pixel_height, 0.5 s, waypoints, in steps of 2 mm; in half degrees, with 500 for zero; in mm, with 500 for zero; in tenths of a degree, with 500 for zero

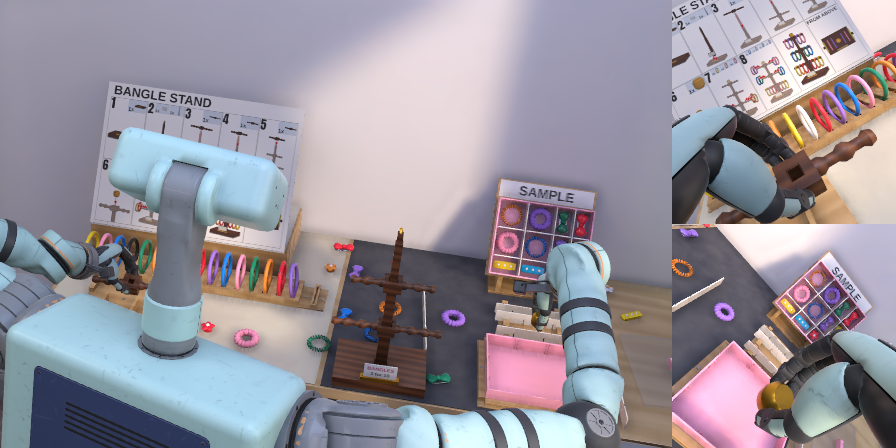R 425 866 1117, 0 100 0, 14 0 99, 21, tips 13 23 104, 18 56 105, 4 56 105. L -302 963 1268, 41 90 17, -13 24 -96, 26, tips 13 -19 104, 17 -58 105, 3 -59 105. Base. Camera 1801, 5 53 84, 100 -9 0

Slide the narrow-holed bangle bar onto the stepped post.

R538317468500500500485t503516495i499489497m500496499 L184264448494500500485t502478493i500515495m500508497 B500500500
